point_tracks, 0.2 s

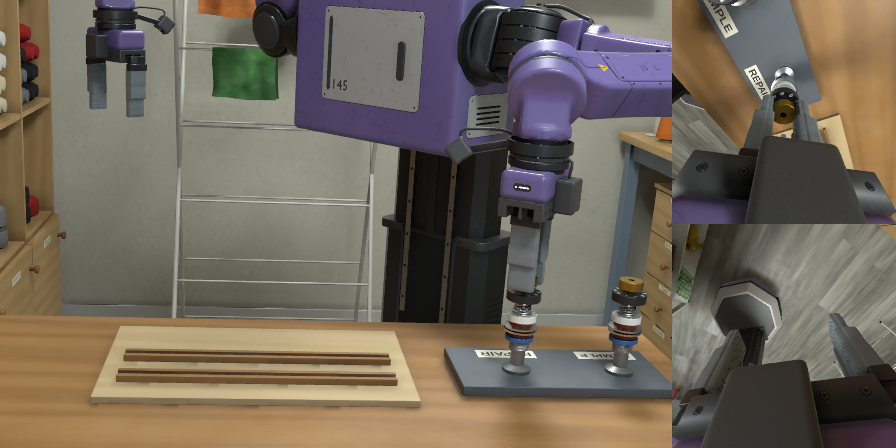R -359 -194 1488, -5 97 25, -73 -21 65, 94. L 209 57 1003, -5 97 25, -49 20 -85, 24. Base. Camera 420, 5 -97 -25
0: (114.5, 29.5, 1.459)
1: (135.9, 108.8, 1.452)
2: (95.4, 100.3, 1.525)
10: (536.7, 167.7, 0.973)
11: (518.9, 279.8, 0.984)
12: (531.5, 269.9, 1.022)
base: (0.000, 0.000, 0.000)

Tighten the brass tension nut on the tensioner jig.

0: (114.4, 29.5, 1.459)
1: (135.7, 108.8, 1.452)
2: (95.3, 100.4, 1.525)
10: (536.7, 167.9, 0.973)
11: (521.5, 277.0, 0.995)
12: (529.2, 272.9, 1.011)
